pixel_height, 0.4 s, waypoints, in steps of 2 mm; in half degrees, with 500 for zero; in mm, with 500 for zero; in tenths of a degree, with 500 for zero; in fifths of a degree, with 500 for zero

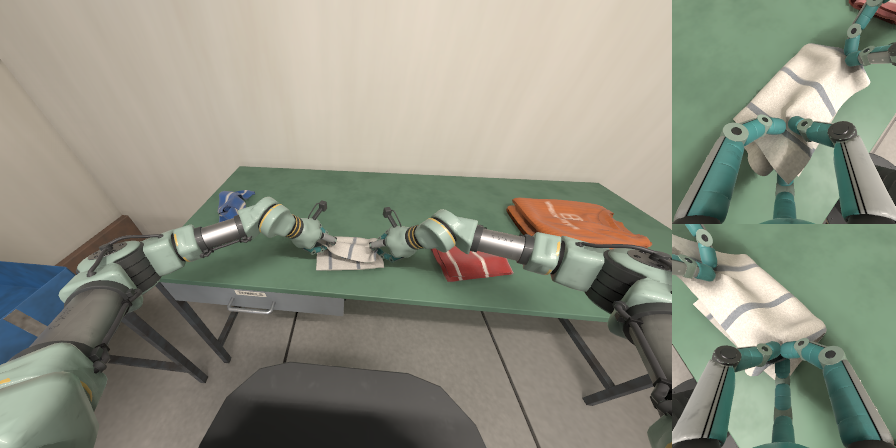R 130 510 487, -46 74 49, 89 34 32, 3, tips 0 -12 143, 7 0 141, -9 3 142. L -25 501 502, 55 74 40, 81 -34 -47, 6, tips 0 14 144, 8 -2 142, -10 -4 143. Base. Head 5 40. Camera 1378, 0 65 76, 100 0 0

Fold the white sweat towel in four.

R378248430498498497520t500524484i473488476m529485474 L328245434498502503519t500474483i471515474m532516473 B500500500
